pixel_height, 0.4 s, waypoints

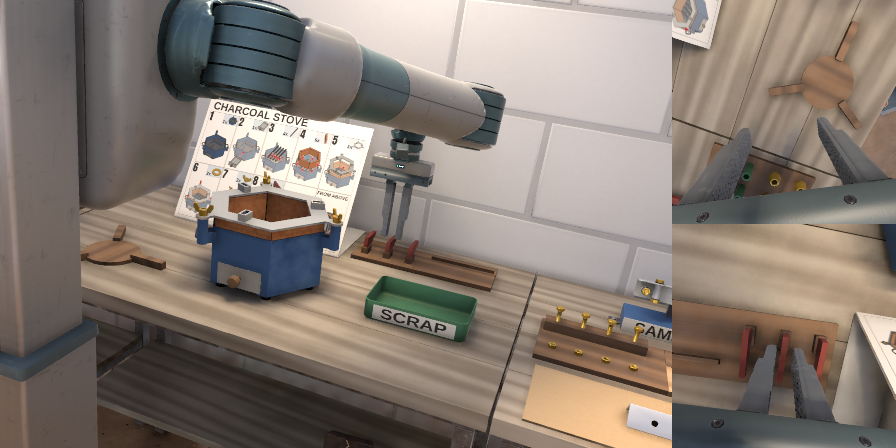R 181 524 1390, -3 100 -7, -94 0 35, 20. L -438 402 1362, 0 100 0, 14 0 -99, 82. Base. Camera 589, 4 35 94, 99 -11 0

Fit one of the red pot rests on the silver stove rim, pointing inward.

R390241041500500500500 L104151187 B500500500
